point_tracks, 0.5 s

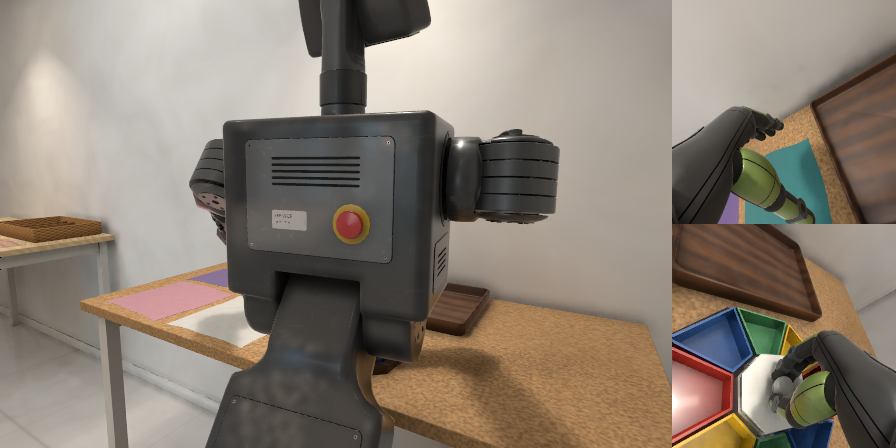R 21 195 861, 4 99 10, 91 -7 41, 14, tips 15 31 124, 24 59 125, 6 61 125, -10 43 56, -22 42 51. L 41 12 1138, -1 99 14, -40 13 -91, 96, tips 15 12 123, 21 -106 124, 4 -106 125, -13 -107 122, -28 -104 102. Base. Camera 386, 1 -99 -14
0: (343.1, 258.6, 0.849)
1: (337.9, 314.8, 0.854)
2: (351.9, 312.2, 0.868)
3: (0.015, 0.031, 0.124)
4: (0.024, 0.059, 0.125)
5: (0.006, 0.061, 0.125)
6: (-0.010, 0.043, 0.056)
7: (-0.022, 0.042, 0.051)
10: (349.7, 184.9, 1.121)
11: (341.3, 230.1, 1.086)
12: (356.5, 224.5, 1.191)
13: (0.015, 0.012, 0.123)
14: (0.021, -0.106, 0.124)
15: (0.004, -0.106, 0.125)
16: (-0.013, -0.107, 0.122)
17: (-0.028, -0.104, 0.102)
base: (0.000, 0.000, 0.000)

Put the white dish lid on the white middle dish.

0: (342.8, 261.5, 0.849)
1: (340.4, 317.1, 0.857)
2: (348.8, 315.5, 0.866)
3: (0.016, 0.046, 0.119)
4: (0.022, 0.051, 0.122)
5: (0.006, 0.054, 0.122)
7: (-0.022, 0.041, 0.051)
10: (349.8, 184.9, 1.121)
11: (341.4, 230.1, 1.086)
12: (356.6, 224.5, 1.191)
